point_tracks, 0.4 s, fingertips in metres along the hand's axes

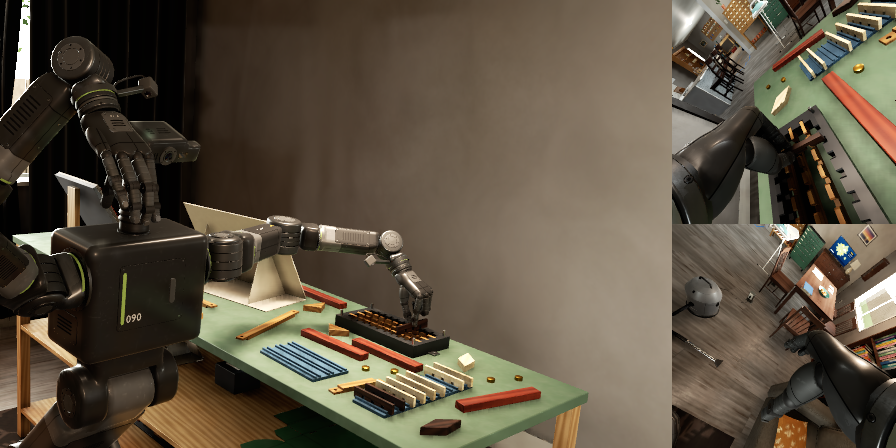R -300 -24 1106, -7 98 19, 73 18 -66, 96, tips 15 -12 123, 21 106 124, 4 106 125, -13 107 122, -28 104 102. L 212 266 2090, 0 99 16, -71 -11 69, 0, tips 15 -34 125, 16 -52 126, 6 -44 71, -10 -41 63, -21 -39 57. Base. Camera 1572, 7 -98 -19
0: (129.3, 123.1, 1.083)
1: (106.0, 199.8, 1.144)
2: (150.4, 213.4, 1.068)
3 thumb: (0.015, -0.012, 0.123)
4 index: (0.021, 0.106, 0.124)
5 middle: (0.004, 0.106, 0.125)
6 ring: (-0.013, 0.107, 0.122)
7 little: (-0.028, 0.104, 0.102)
10: (413.2, 277.6, 2.071)
11: (409.6, 319.7, 2.097)
12: (415.3, 321.1, 2.083)
13 thumb: (0.015, -0.034, 0.125)
14 index: (0.016, -0.052, 0.126)
15 middle: (0.006, -0.044, 0.071)
16 ring: (-0.010, -0.041, 0.063)
17 little: (-0.021, -0.039, 0.057)
base: (0.000, 0.000, 0.000)

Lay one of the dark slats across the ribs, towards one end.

0: (129.5, 123.2, 1.083)
1: (106.1, 199.8, 1.144)
2: (150.5, 213.6, 1.068)
10: (412.6, 278.6, 2.071)
11: (409.6, 320.5, 2.098)
12: (415.4, 321.9, 2.085)
13 thumb: (0.015, -0.039, 0.123)
14 index: (0.016, -0.053, 0.125)
base: (0.000, 0.000, -0.001)
